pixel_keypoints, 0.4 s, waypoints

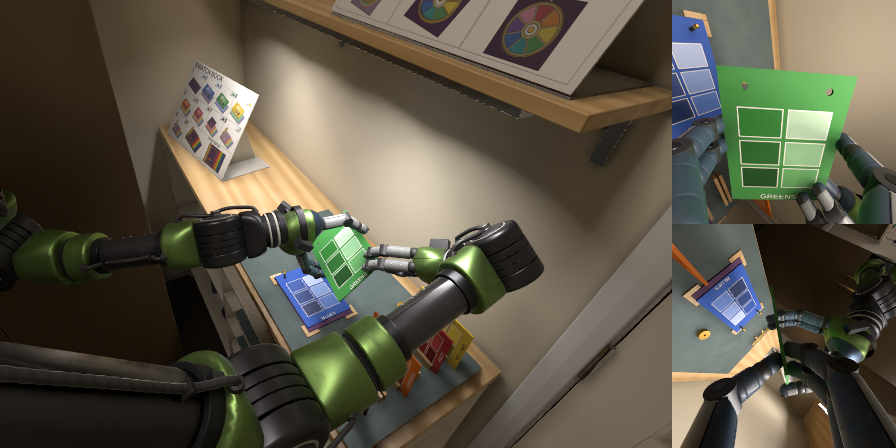R 67 70 639, -83 1 55, -51 -38 -77, 0, tips 0 -9 145, 12 7 147, -12 8 147. L 9 50 696, 65 32 69, 66 -68 -30, 103, tips 0 60 145, 12 -59 146, -12 -59 147. Camera 1527, 11 -79 -61

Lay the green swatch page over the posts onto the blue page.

R601560500539560510531551490t500490500i500509499m500508499 L460507500523509504485562496t500485501i500512501m500511501
